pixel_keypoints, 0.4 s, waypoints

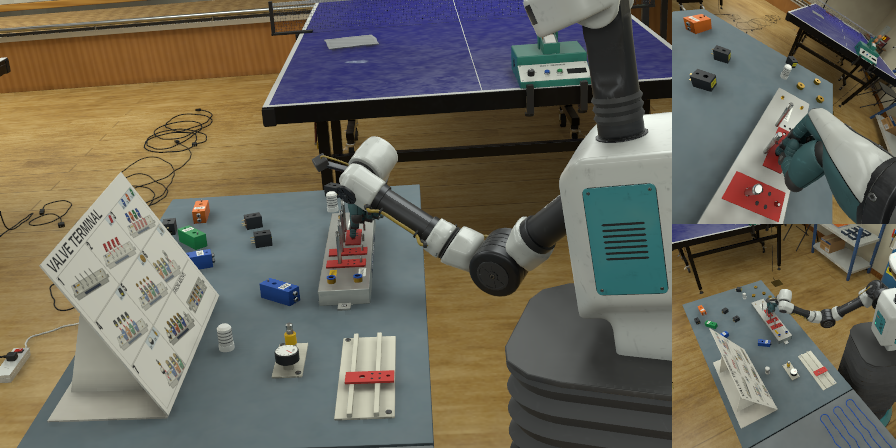R 38 18 2003, -13 92 38, 6 -37 93, 0, tips 21 44 80, 17 47 124, 6 44 75, -10 40 66, -22 39 60. Base. Camera 795, -9 -93 -36

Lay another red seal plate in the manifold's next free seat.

R526424516518507516519502516t500500500i499505501m500500500r500500500l500500500 B500500500
